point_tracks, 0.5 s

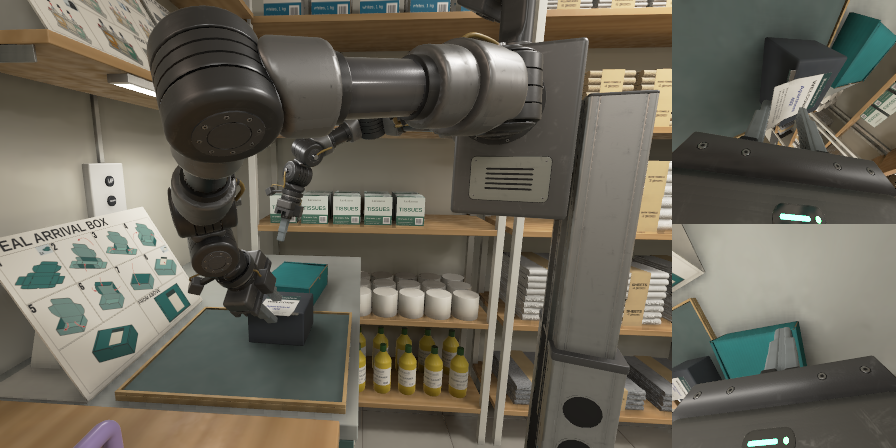R -176 42 1131, -26 96 6, 19 -1 98, 0. L -126 166 705, 33 62 71, 10 -77 63, 36. Base. Camera 396, 1 -98 -18
0: (289.5, 199.9, 1.124)
1: (279.1, 236.2, 1.121)
2: (281.2, 236.0, 1.141)
10: (240.8, 274.9, 0.620)
11: (274.7, 293.4, 0.723)
12: (268.8, 319.4, 0.687)
base: (0.000, 0.000, 0.000)

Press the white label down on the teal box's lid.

0: (289.4, 200.0, 1.124)
1: (278.9, 236.4, 1.121)
2: (281.1, 236.1, 1.141)
10: (240.5, 266.9, 0.618)
11: (272.7, 294.1, 0.710)
12: (270.4, 304.2, 0.696)
